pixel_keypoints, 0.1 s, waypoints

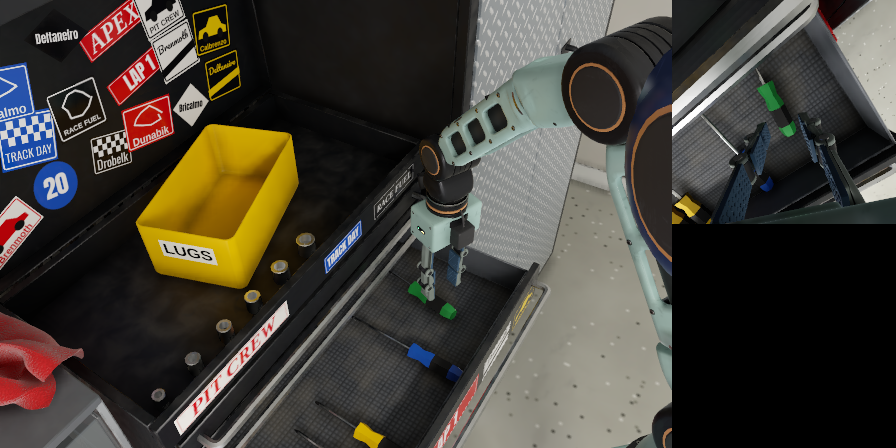R 182 98 1075, 7 71 70, 84 -42 34, 44. Camera 909, -8 -71 -70

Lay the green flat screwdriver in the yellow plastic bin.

R605511502588597500615569503
